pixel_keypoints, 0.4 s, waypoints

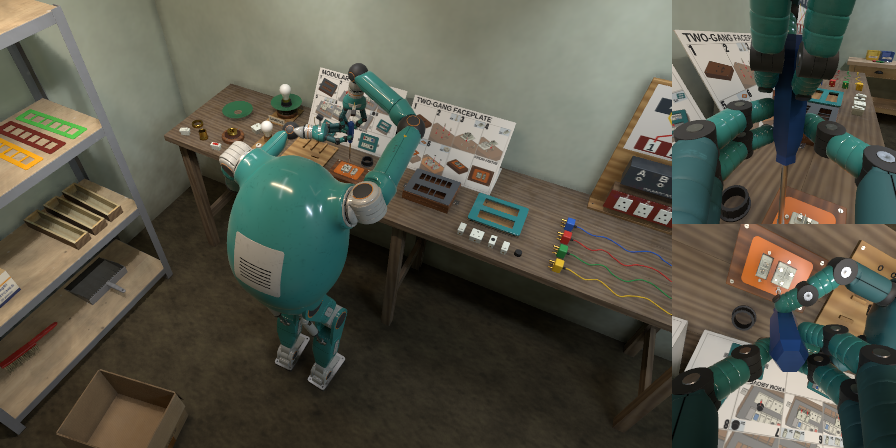R 61 -385 1867, -7 62 78, -100 -8 -3, 9, tips 0 -14 144, 12 18 146, -12 7 146. L 52 -357 1897, 99 8 -8, -11 73 -67, 17, tips 0 21 145, 12 -13 147, -12 -13 146. Base. Camera 2171, 0 -68 -73

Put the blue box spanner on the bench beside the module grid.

R518315500517353500512352500t500499500i500501500m500501500 L482362500512367503512363497t500479491i500517493m500516493 B500500500
